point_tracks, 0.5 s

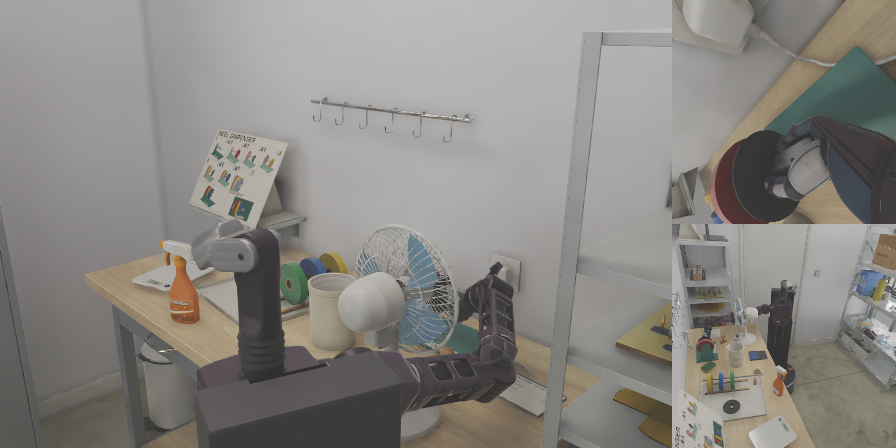R 275 183 1597, -68 -20 70, 33 77 55, 31, tips 13 14 104, 20 58 105, 6 59 105, -9 36 47, -18 35 43. Base. Camera 783, -1 -95 -31
0: (484.9, 310.2, 1.513)
1: (441.9, 288.6, 1.583)
2: (446.8, 303.0, 1.611)
3: (0.013, 0.014, 0.104)
4: (0.020, 0.058, 0.105)
5: (0.006, 0.059, 0.105)
6: (-0.009, 0.036, 0.047)
7: (-0.018, 0.035, 0.043)
base: (0.000, 0.000, 0.000)

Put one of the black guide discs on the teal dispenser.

0: (485.2, 310.5, 1.513)
1: (442.9, 290.9, 1.587)
2: (446.4, 301.2, 1.607)
3: (0.014, 0.026, 0.103)
4: (0.019, 0.052, 0.104)
5: (0.005, 0.053, 0.103)
6: (-0.009, 0.035, 0.047)
